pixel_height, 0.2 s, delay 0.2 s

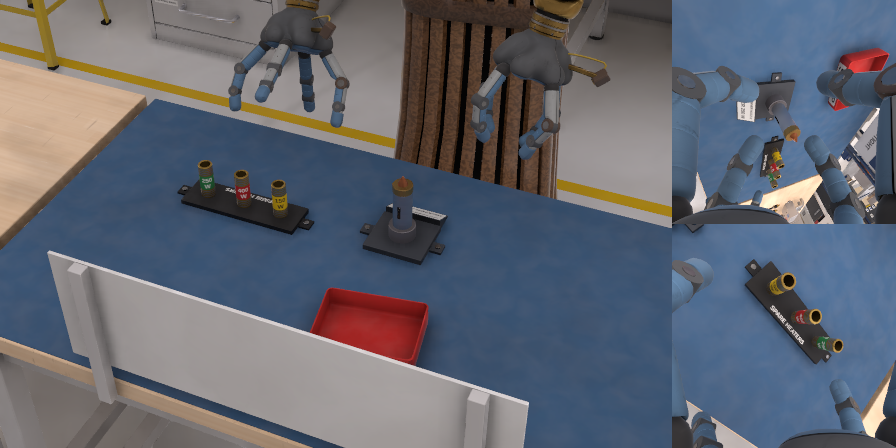R -122 1139 1659, -18 80 -57, -95 0 30, 169, tips 0 -95 179, 145 0 158, 0 94 179, -145 0 158. L 251 1097 1507, -32 89 -31, 49 -12 -86, 81, tips 0 55 177, 45 0 176, 0 -45 176, -46 0 176. Camera 1307, -2 65 76, 100 3 0

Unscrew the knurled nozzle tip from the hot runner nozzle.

R285109168t500500500i501500500m500500500r499500500 L493132210487531485519t500505502i515500503m500485503r486500503
